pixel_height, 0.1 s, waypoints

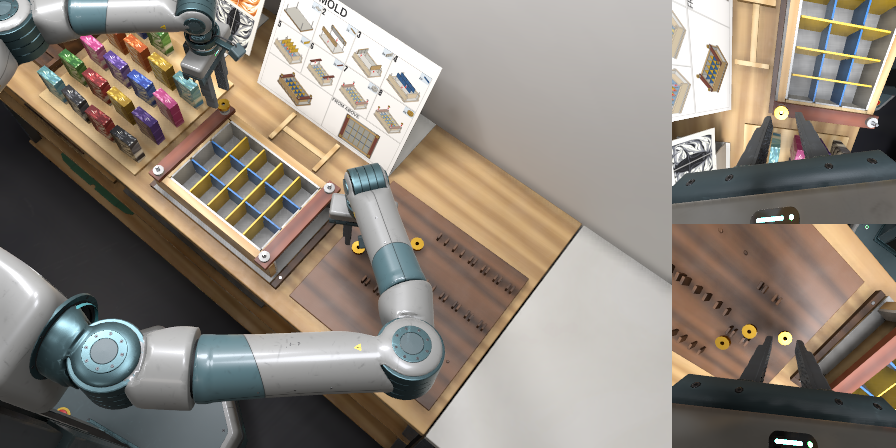R 58 1310 549, 0 100 1, -99 0 15, 41. L -257 1216 861, 0 100 -1, -39 -1 -92, 42. Camera 1379, 0 91 41, 100 0 0

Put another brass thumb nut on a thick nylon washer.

R359239069 L218095157501495499500
